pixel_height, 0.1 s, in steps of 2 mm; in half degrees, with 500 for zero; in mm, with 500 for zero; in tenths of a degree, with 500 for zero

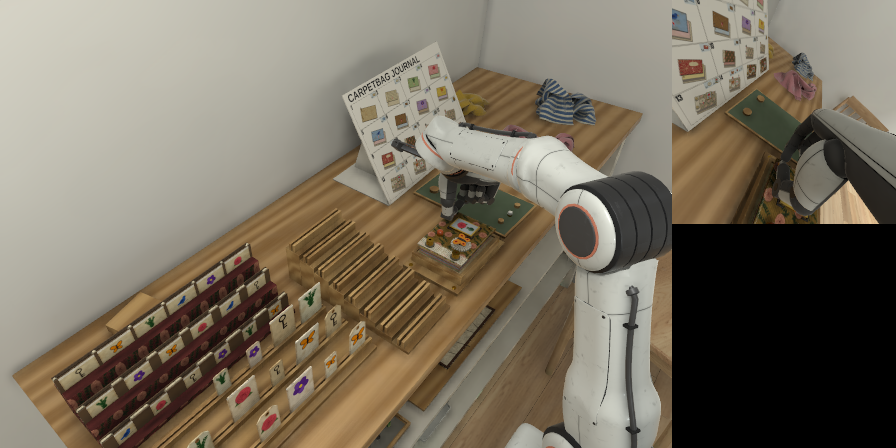R 255 768 936, 0 100 0, 67 0 74, 0, tips 24 53 154, 26 78 156, 9 64 89, -14 60 80, -31 60 73. Base. Camera 1634, -2 65 76, 100 3 0

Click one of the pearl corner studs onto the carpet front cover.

R456212433t501511495i502490495m500500500r500500500l501500500 B500500500
